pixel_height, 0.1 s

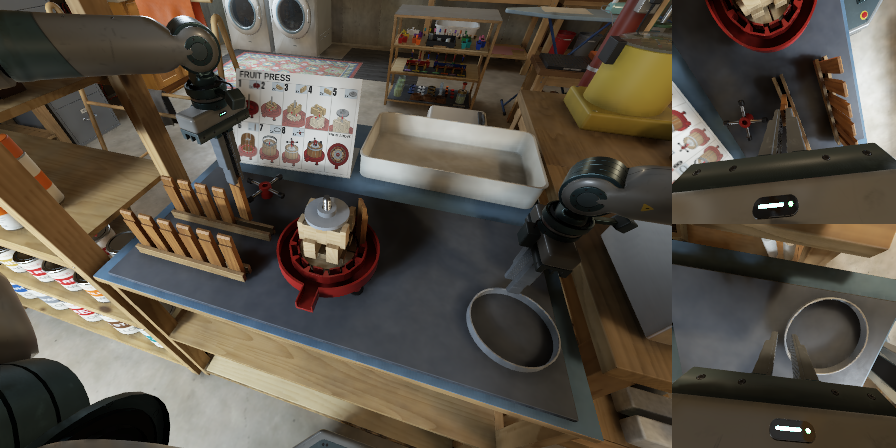R 379 523 332, 0 100 1, -29 1 -96, 24. L -230 389 524, 0 100 0, -51 0 -86, 8. Base. Head 17 46. Camera 583, 0 72 69, 100 0 0

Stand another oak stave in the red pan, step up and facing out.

R513280060 L242166218500546500492 B500500500
